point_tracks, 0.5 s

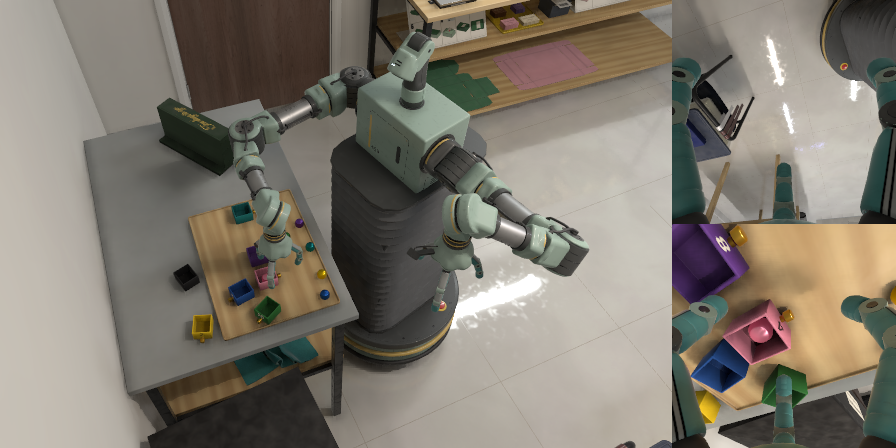R -169 122 1690, -4 62 78, 78 51 -37, 106, tips 0 -61 147, 53 31 147, -53 30 147. L 254 125 1377, -1 62 79, -62 -62 48, 142, tips 0 82 147, 71 -41 147, -71 -41 147. Base. Camera 1467, 1 -62 -79
0: (274.1, 240.6, 1.596)
1: (259.6, 254.2, 1.713)
2: (292.2, 278.0, 1.667)
3: (0.000, -0.061, 0.147)
4: (0.053, 0.031, 0.147)
5: (-0.053, 0.030, 0.147)
10: (452.8, 246.8, 1.283)
11: (420.2, 254.4, 1.416)
12: (469.7, 300.8, 1.339)
13: (0.000, 0.082, 0.147)
14: (0.071, -0.041, 0.147)
15: (-0.071, -0.041, 0.147)
base: (0.000, 0.000, 0.000)

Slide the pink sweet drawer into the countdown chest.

0: (280.9, 245.3, 1.625)
1: (265.4, 262.5, 1.727)
2: (288.2, 280.3, 1.699)
3: (0.000, -0.047, 0.147)
4: (0.034, 0.019, 0.147)
5: (-0.034, 0.020, 0.147)
